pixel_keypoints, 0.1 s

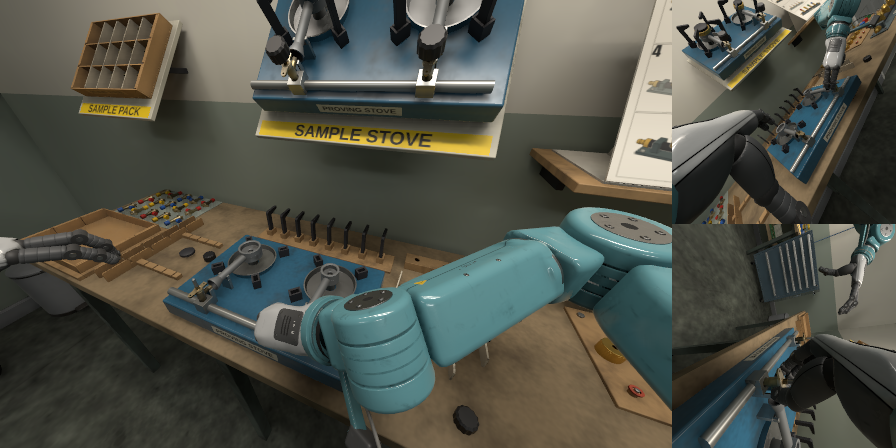R -64 169 361, 3 40 92, -98 -15 10, 7, tips 13 36 124, 21 62 125, 4 55 125. L -384 105 303, 19 71 67, -72 57 -40, 96, tips 16 36 106, 21 -130 107, 4 -130 108. Base. Head 0 33. Camera 438, 0 -84 -54

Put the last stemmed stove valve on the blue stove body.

R439659496469657497450651498t500499500i500502500m500503500 L115527498t499500501i500500500m500500500 B500500500 E499500
